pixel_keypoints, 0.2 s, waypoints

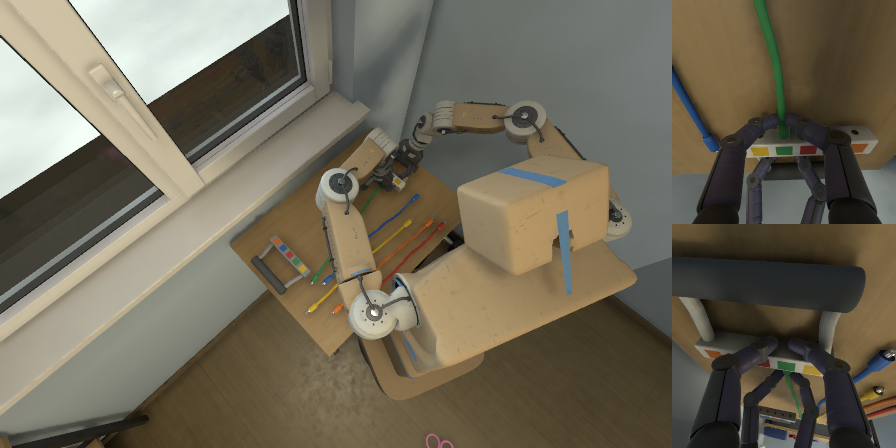R 210 -186 1208, -34 50 80, 68 71 -16, 11, tips 0 -15 146, 0 13 146. L 163 -139 1185, 17 25 95, -71 -64 29, 5, tips 0 9 145, 0 -12 146. Base. Camera 1061, -2 -40 -92

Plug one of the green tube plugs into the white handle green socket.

R574387501553416500561428499t500499500i500507502 L543422499544439498546442501t500489493i500522488 B500500499
